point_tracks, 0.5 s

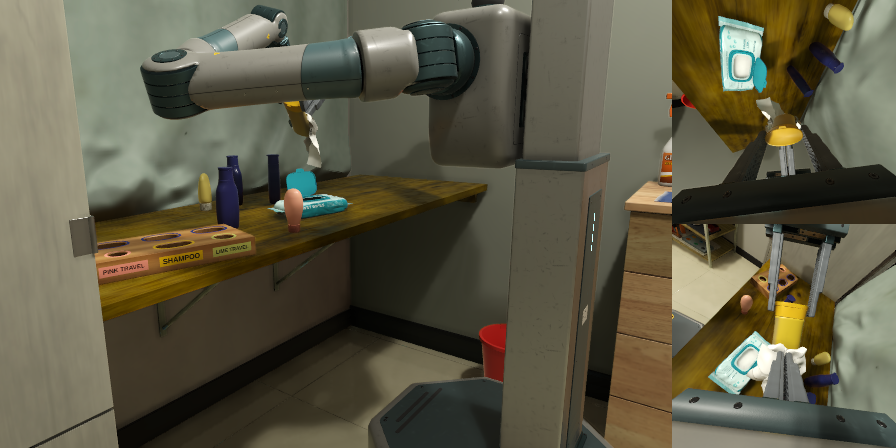R -86 -313 1417, -50 81 -32, -86 -40 32, 3. L -116 -326 1325, 13 44 89, -88 -35 31, 63. Base. Camera 1025, -1 -98 -22
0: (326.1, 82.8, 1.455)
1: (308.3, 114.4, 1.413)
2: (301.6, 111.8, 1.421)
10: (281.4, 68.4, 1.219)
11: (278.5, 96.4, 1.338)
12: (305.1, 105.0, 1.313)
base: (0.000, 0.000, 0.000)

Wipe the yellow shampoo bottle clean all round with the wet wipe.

0: (328.6, 76.6, 1.422)
1: (308.9, 108.4, 1.382)
2: (301.3, 105.0, 1.391)
10: (280.7, 68.7, 1.217)
11: (278.5, 100.1, 1.331)
12: (304.3, 100.9, 1.318)
